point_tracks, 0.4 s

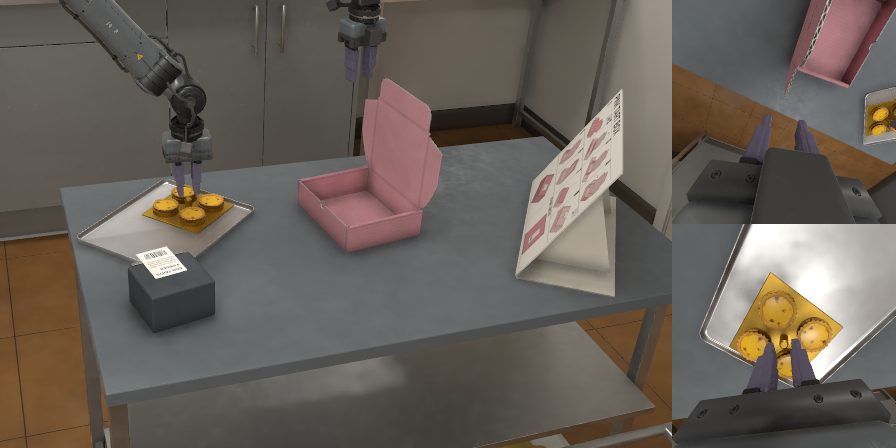R -309 -76 1943, -6 86 51, -95 11 -29, 22. L 51 -328 2025, -7 86 51, -80 26 -54, 35. Base. Camera 1006, 6 -86 -51
0: (185.9, 134.7, 1.882)
1: (197.1, 185.8, 1.949)
2: (177.0, 187.8, 1.937)
10: (362.7, 19.1, 1.964)
11: (348.2, 74.7, 2.010)
12: (368.1, 70.3, 2.040)
base: (0.000, 0.000, 0.000)

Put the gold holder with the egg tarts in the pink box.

10: (365.7, 17.6, 1.969)
11: (350.5, 72.7, 2.018)
12: (372.2, 69.3, 2.042)
